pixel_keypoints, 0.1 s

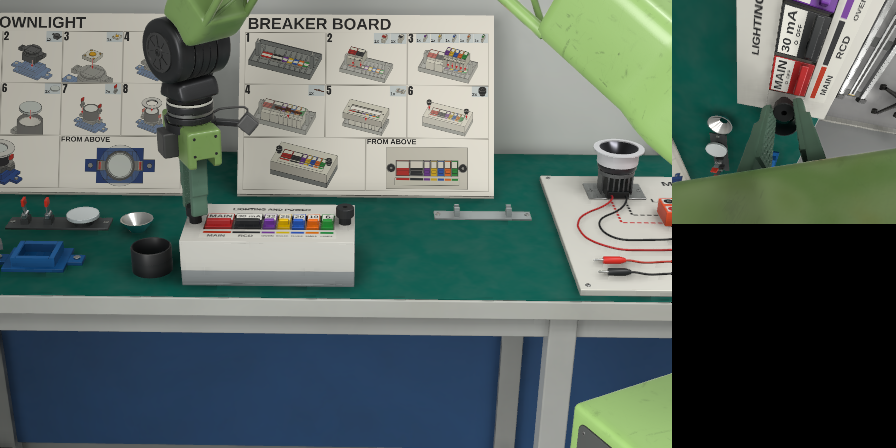R -199 -18 1584, -1 90 43, 44 39 -81, 24. Base. Camera 744, 0 -90 -43

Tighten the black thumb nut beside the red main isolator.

R355360500353466505367492494 B500500500
